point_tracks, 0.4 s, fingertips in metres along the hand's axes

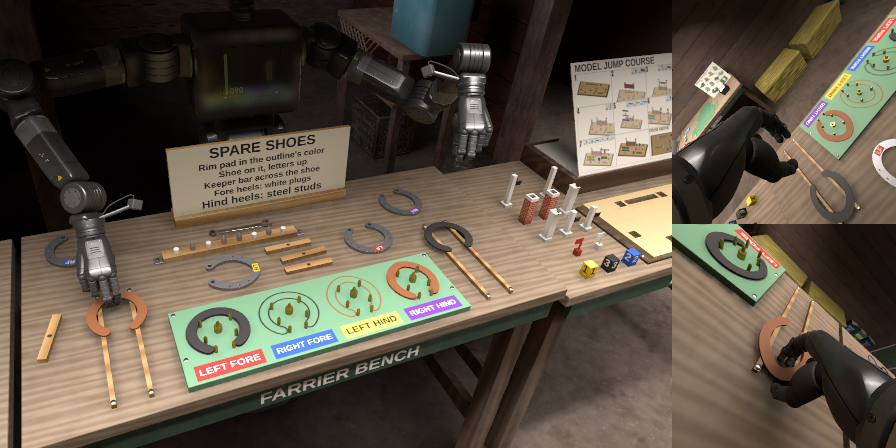R -503 156 1254, -7 81 58, 41 56 -72, 35, tips 15 22 124, 24 72 125, 6 71 125, -10 40 66, -21 39 60. L 286 -158 1304, -8 81 59, -7 -59 80, 34, tips 15 -22 125, 23 -71 125, 7 -72 126, -10 -40 66, -21 -39 60. Base. Camera 920, 7 -81 -59
0: (101.2, 250.8, 1.184)
1: (108.9, 284.8, 1.274)
2: (111.8, 300.6, 1.234)
3 thumb: (0.015, 0.022, 0.124)
4 index: (0.024, 0.072, 0.125)
5 middle: (0.006, 0.071, 0.125)
6 ring: (-0.010, 0.040, 0.066)
7 little: (-0.021, 0.039, 0.060)
10: (469.0, 107.5, 1.234)
11: (455.1, 149.6, 1.326)
12: (460.7, 161.1, 1.282)
13 thumb: (0.015, -0.022, 0.125)
14 index: (0.023, -0.071, 0.125)
15 middle: (0.007, -0.072, 0.126)
16 ring: (-0.010, -0.040, 0.066)
17 little: (-0.021, -0.039, 0.060)
base: (0.000, 0.000, 0.000)

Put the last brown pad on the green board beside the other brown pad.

0: (101.2, 250.8, 1.184)
1: (109.1, 285.9, 1.271)
2: (111.5, 299.3, 1.238)
3 thumb: (0.015, 0.026, 0.124)
4 index: (0.024, 0.067, 0.125)
5 middle: (0.006, 0.066, 0.125)
7 little: (-0.021, 0.039, 0.059)
10: (468.9, 107.5, 1.234)
11: (455.0, 149.7, 1.326)
12: (460.7, 161.1, 1.282)
14 index: (0.023, -0.072, 0.125)
15 middle: (0.007, -0.072, 0.125)
16 ring: (-0.010, -0.040, 0.065)
17 little: (-0.021, -0.039, 0.059)
